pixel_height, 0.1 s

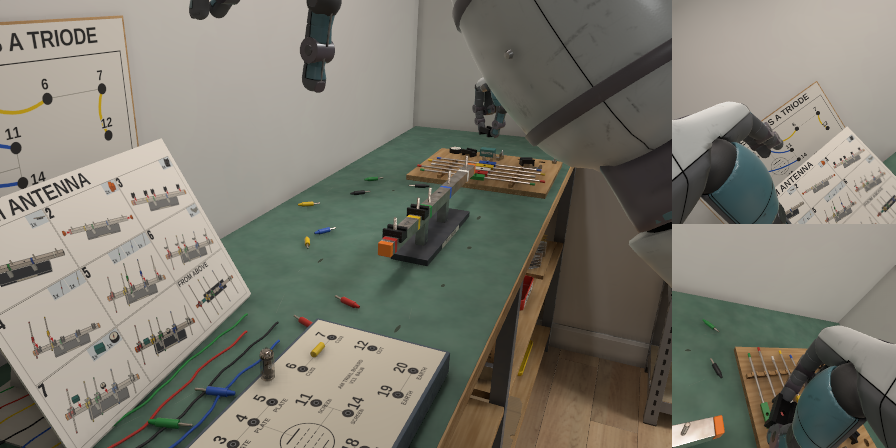R 376 321 1470, -2 100 4, -39 -4 92, 16, tips 21 33 153, 23 83 154, 9 56 79. L -71 44 606, -34 91 25, 72 42 -54, 119, tips 21 14 152, 30 -130 154, 6 -130 154. Base. Camera 498, 0 37 93, 100 0 0

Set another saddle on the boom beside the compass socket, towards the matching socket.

R481131174499488500485t502520494i503480494m500499500 L261036452500500500500t500500500 B500500500
